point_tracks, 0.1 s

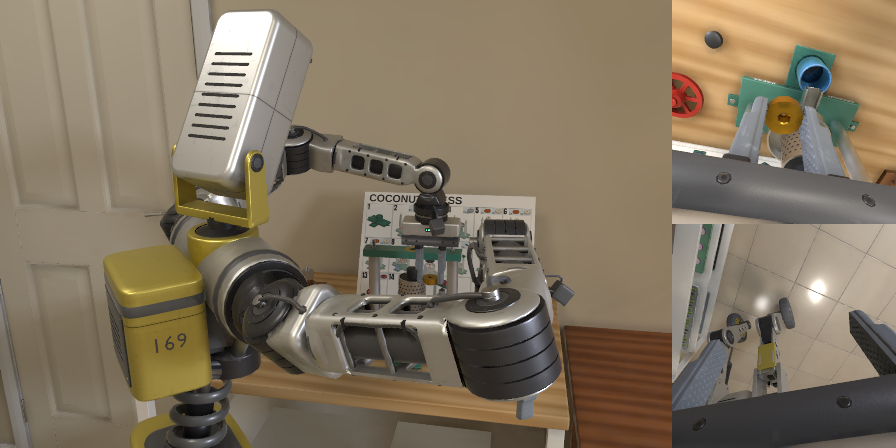R 222 223 948, 3 95 30, 37 27 -89, 110. L 190 106 1392, 3 95 30, -97 -4 23, 30. Base. Camera 720, -3 -95 -30
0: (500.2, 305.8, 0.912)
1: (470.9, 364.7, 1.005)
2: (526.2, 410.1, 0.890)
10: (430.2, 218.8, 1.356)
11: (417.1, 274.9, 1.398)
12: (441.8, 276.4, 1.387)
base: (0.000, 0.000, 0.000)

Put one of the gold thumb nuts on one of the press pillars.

0: (500.2, 306.1, 0.911)
1: (470.9, 365.0, 1.005)
2: (526.2, 410.4, 0.890)
10: (440.2, 195.5, 1.377)
11: (429.8, 252.5, 1.413)
12: (449.0, 251.5, 1.415)
